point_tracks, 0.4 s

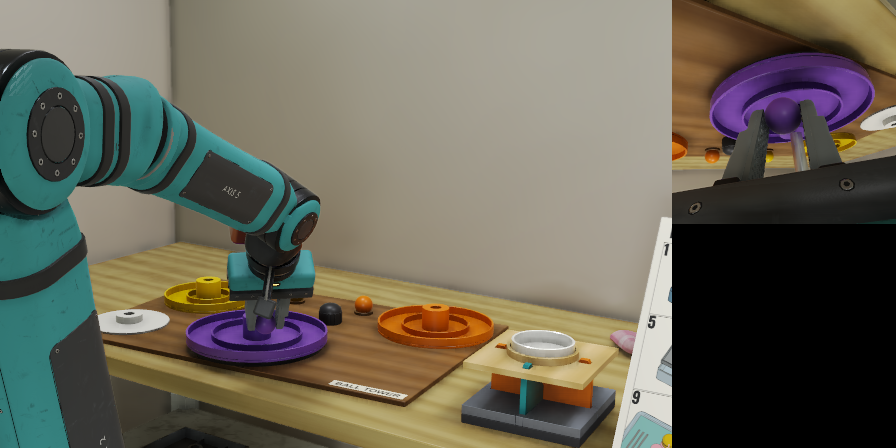R -98 133 1459, -12 67 73, -98 3 -19, 29. Camera 507, 1 -98 -21
0: (270.9, 262.7, 1.372)
1: (281.7, 317.5, 1.464)
2: (247.0, 319.2, 1.455)

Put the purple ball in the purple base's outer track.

0: (270.5, 276.5, 1.385)
1: (280.6, 329.8, 1.477)
2: (247.6, 331.6, 1.468)
